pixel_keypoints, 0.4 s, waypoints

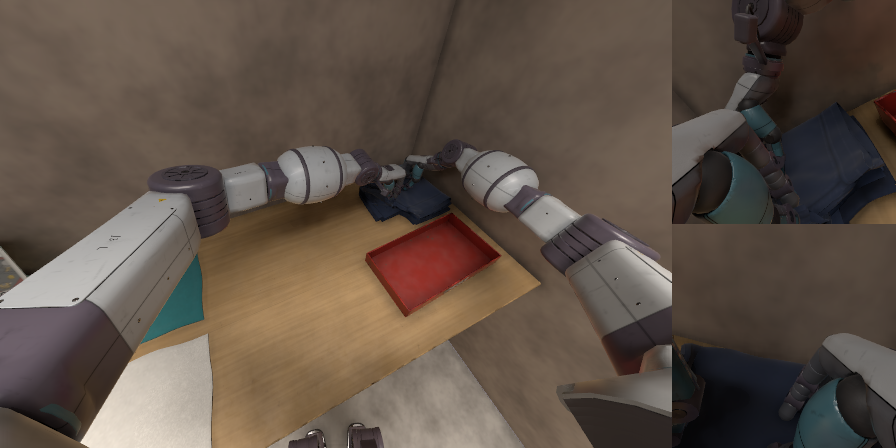R 286 -173 975, -31 66 68, -31 -75 58, 13, tips 23 35 153, 23 83 155, 9 54 91. L 218 -116 883, 20 50 84, -75 63 -20, 0, tips 22 -47 154, 30 -65 155, 6 -62 153. Base. Camera 697, 0 -64 -77

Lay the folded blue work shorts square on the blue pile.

R581403503t499500500i500500500m500500500 L554422498552457498556452497t500489496i500509497m500502499 B500500500
